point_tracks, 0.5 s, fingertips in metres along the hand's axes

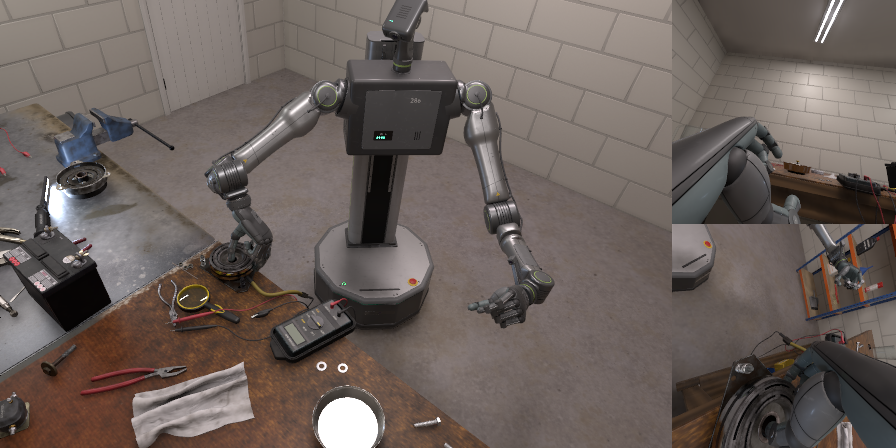R -252 104 1265, -39 87 29, 92 38 8, 37, tips 16 17 148, 18 91 149, 7 52 89, -12 48 79, -25 47 71. L 361 221 1179, -95 32 -3, 0 10 100, 38, tips 18 -17 138, 17 -95 139, 8 -52 88, -12 -48 78, -26 -47 71. Camera 1843, 4 -75 -66
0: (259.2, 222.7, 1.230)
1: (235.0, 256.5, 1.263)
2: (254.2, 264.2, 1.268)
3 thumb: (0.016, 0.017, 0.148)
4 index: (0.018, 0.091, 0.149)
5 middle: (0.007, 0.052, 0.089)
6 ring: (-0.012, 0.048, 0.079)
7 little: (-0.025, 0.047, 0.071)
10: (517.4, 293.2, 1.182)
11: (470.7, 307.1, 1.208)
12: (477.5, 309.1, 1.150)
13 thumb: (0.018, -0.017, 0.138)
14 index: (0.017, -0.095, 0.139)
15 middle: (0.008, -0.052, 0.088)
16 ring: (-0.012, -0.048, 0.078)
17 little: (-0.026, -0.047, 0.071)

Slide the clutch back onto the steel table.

0: (258.3, 223.8, 1.231)
1: (238.7, 259.4, 1.265)
2: (249.7, 263.7, 1.268)
3 thumb: (0.018, 0.035, 0.146)
4 index: (0.019, 0.075, 0.147)
5 middle: (0.007, 0.052, 0.087)
6 ring: (-0.012, 0.048, 0.077)
7 little: (-0.025, 0.047, 0.069)
10: (517.1, 293.6, 1.182)
11: (470.5, 307.5, 1.207)
12: (477.2, 309.5, 1.149)
13 thumb: (0.018, -0.017, 0.137)
16 ring: (-0.012, -0.047, 0.078)
17 little: (-0.025, -0.047, 0.071)
